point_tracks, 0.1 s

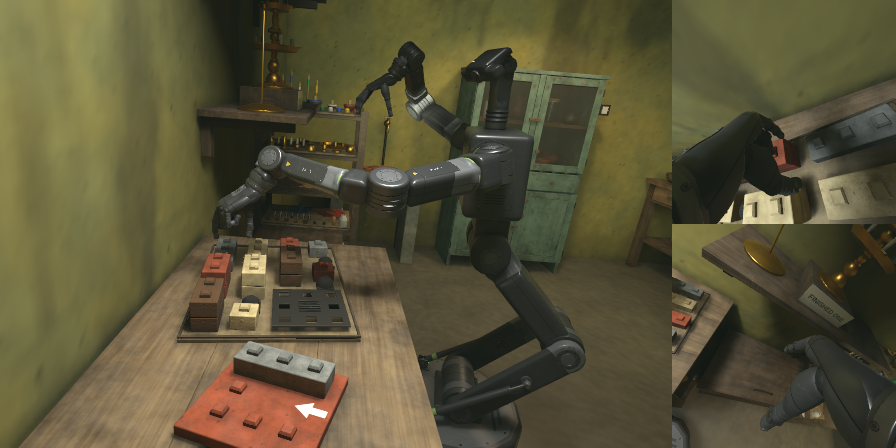R 135 -397 1524, -8 95 31, -97 -14 19, 96, tips 15 -12 123, 21 106 124, 4 106 125, -13 107 122, -28 104 102. L -273 25 1136, -8 94 32, 94 -3 34, 45, tips 15 -5 125, 15 -88 126, 6 -44 74, -10 -40 66, -22 -39 60. Base. Camera 1324, 8 -95 -31
0: (376.9, 75.3, 1.487)
1: (389.5, 112.6, 1.513)
2: (357.2, 109.5, 1.535)
3: (0.015, -0.012, 0.123)
4: (0.021, 0.106, 0.124)
5: (0.004, 0.106, 0.125)
6: (-0.013, 0.107, 0.122)
7: (-0.028, 0.104, 0.102)
10: (231.7, 188.5, 1.098)
11: (244.0, 232.1, 1.147)
12: (218.7, 233.1, 1.125)
13: (0.015, -0.005, 0.125)
14: (0.015, -0.088, 0.126)
15: (0.006, -0.044, 0.074)
16: (-0.010, -0.040, 0.066)
17: (-0.022, -0.039, 0.060)
base: (0.000, 0.000, 0.000)

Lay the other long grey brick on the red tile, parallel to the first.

0: (377.0, 75.3, 1.487)
1: (389.6, 112.5, 1.513)
2: (357.2, 109.5, 1.535)
10: (227.4, 187.5, 1.150)
11: (239.5, 229.8, 1.196)
12: (215.0, 229.7, 1.180)
13: (0.014, -0.005, 0.125)
14: (0.014, -0.088, 0.126)
16: (-0.010, -0.040, 0.065)
17: (-0.021, -0.039, 0.060)
